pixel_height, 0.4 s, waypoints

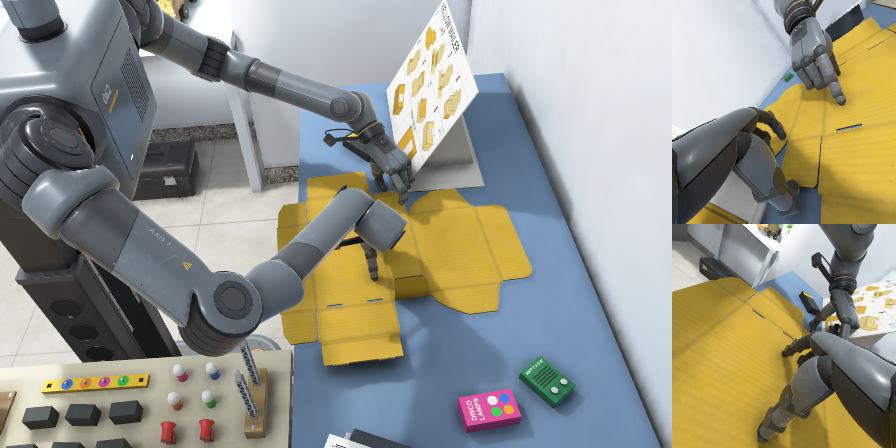R 4 918 782, 0 100 2, -2 -2 100, 69, tips 17 -13 122, 29 102 124, 6 44 75, -13 40 67. L 63 913 947, 17 96 -22, -58 28 76, 40, tips 14 -7 115, 27 -83 116, 6 -44 75, -13 -40 67. Base. Camera 932, -6 72 69, 100 8 0

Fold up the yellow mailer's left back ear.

R371258000498500501485t502516504i498486503m500500500r500500500 L394195020499500500497t503497500i500500500m500500500r500500500 B500500500
